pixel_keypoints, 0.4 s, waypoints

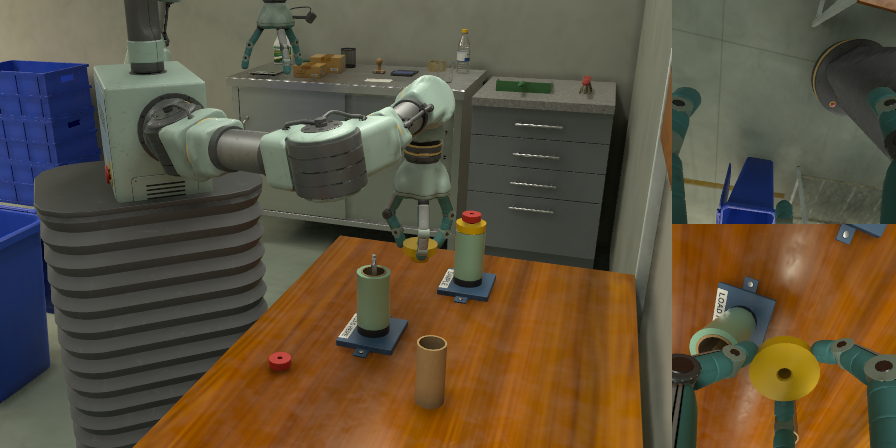R 142 34 1188, 1 93 36, 85 18 -50, 52, tips 0 -33 146, 29 17 146, -30 17 146. L -148 -401 1762, 1 93 36, 37 33 -87, 142, tips 0 82 147, 71 -41 147, -71 -41 147. Base. Camera 635, -1 -93 -36

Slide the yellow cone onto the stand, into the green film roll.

R539404488523503484554512493t500512497i485491495m515491495 L439187500450268500431255500 B500500500
